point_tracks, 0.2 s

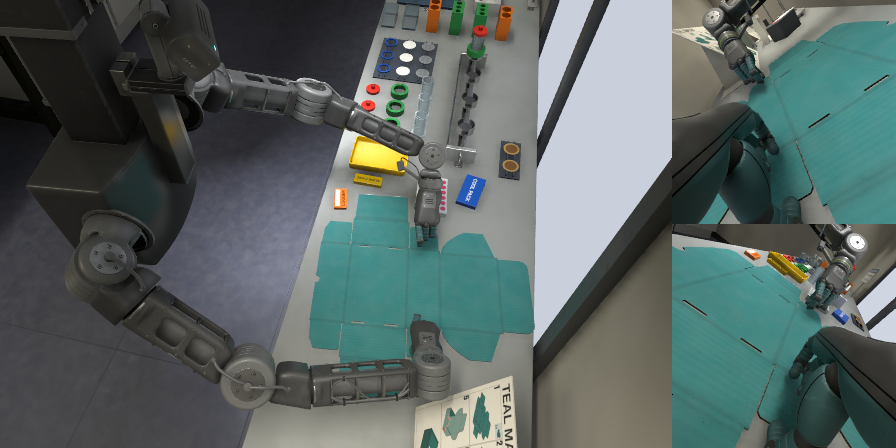R 189 288 1235, 3 44 90, 10 -89 44, 33, tips 17 13 108, 16 78 108, 6 44 74, -10 40 66. L 226 33 1416, 0 71 71, 11 -71 70, 33, tips 16 -13 108, 16 -78 108, 6 -44 74, -10 -40 66. Base. Camera 1178, -2 -58 -81
0: (420.4, 331.4, 1.128)
1: (414.4, 355.6, 1.224)
2: (415.0, 333.5, 1.247)
3: (0.017, 0.013, 0.108)
4: (0.016, 0.078, 0.108)
5: (0.006, 0.044, 0.074)
6: (-0.010, 0.040, 0.066)
10: (423.1, 203.0, 1.331)
11: (417.9, 228.3, 1.435)
12: (418.0, 242.4, 1.398)
13: (0.016, -0.013, 0.108)
14: (0.016, -0.078, 0.108)
15: (0.006, -0.044, 0.074)
16: (-0.010, -0.040, 0.066)
base: (0.000, 0.000, 0.000)

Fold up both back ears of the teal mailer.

0: (419.9, 330.5, 1.127)
1: (413.7, 352.3, 1.226)
2: (414.4, 331.2, 1.246)
3: (0.015, 0.016, 0.107)
10: (422.8, 201.8, 1.330)
11: (417.5, 230.8, 1.425)
12: (417.6, 240.4, 1.397)
13: (0.015, -0.018, 0.106)
14: (0.015, -0.078, 0.107)
16: (-0.009, -0.040, 0.065)
